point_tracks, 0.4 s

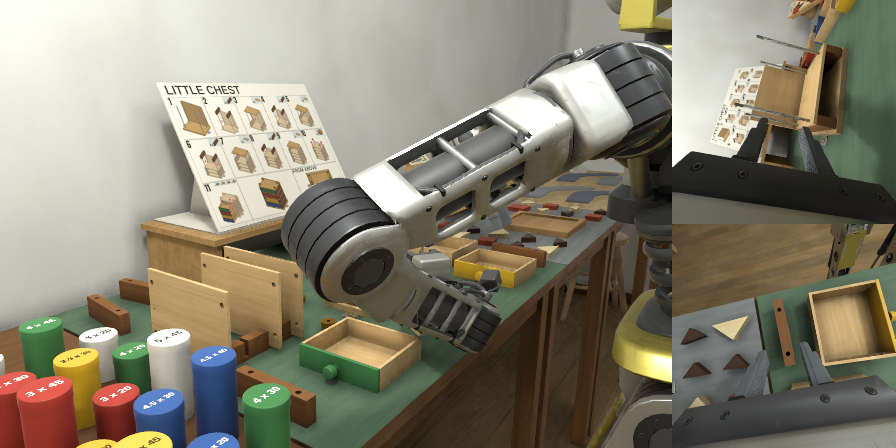R 380 -4 1276, 38 92 -6, -59 19 -78, 44. L 98 75 881, -32 -22 92, 1 97 24, 44. Base. Camera 383, 0 -97 -23
0: (480.6, 173.0, 1.284)
1: (506.3, 218.7, 1.301)
2: (496.1, 223.9, 1.251)
10: (433.8, 296.6, 0.771)
11: (396.7, 289.8, 0.889)
12: (397.3, 250.9, 0.873)
base: (0.000, 0.000, 0.000)

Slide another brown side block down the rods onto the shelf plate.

0: (480.7, 173.0, 1.284)
1: (506.3, 218.7, 1.301)
2: (496.1, 223.9, 1.251)
10: (416.5, 273.7, 0.781)
11: (372.3, 273.1, 0.890)
12: (363.4, 247.2, 0.876)
